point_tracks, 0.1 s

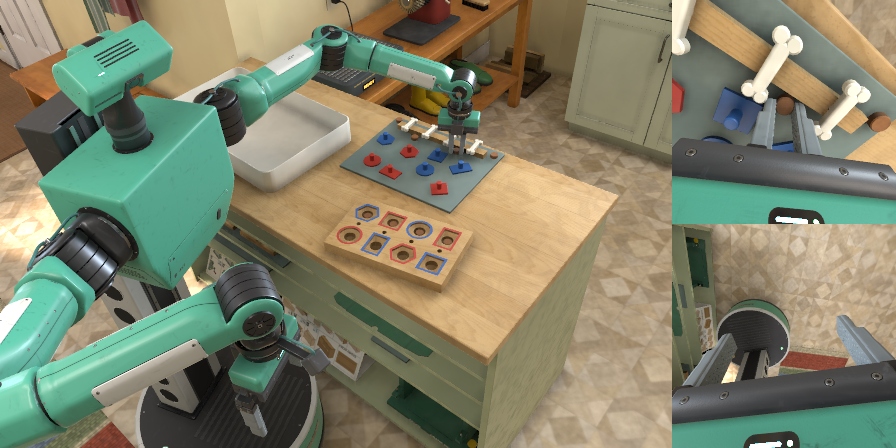R -85 245 853, 10 73 68, -39 66 -65, 110. L 351 -218 1702, 7 73 68, 96 13 -24, 18. Base. Camera 1882, -10 -73 -68
0: (261.8, 342.3, 0.772)
1: (296.3, 355.1, 0.895)
2: (255.8, 430.3, 0.811)
10: (458.4, 112.7, 1.621)
11: (462.1, 148.8, 1.698)
12: (448.8, 147.5, 1.707)
base: (0.000, 0.000, 0.000)

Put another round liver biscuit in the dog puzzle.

0: (261.8, 342.2, 0.772)
1: (296.3, 355.0, 0.895)
2: (255.8, 430.2, 0.811)
10: (457.3, 109.2, 1.592)
11: (461.4, 146.1, 1.669)
12: (448.2, 144.7, 1.679)
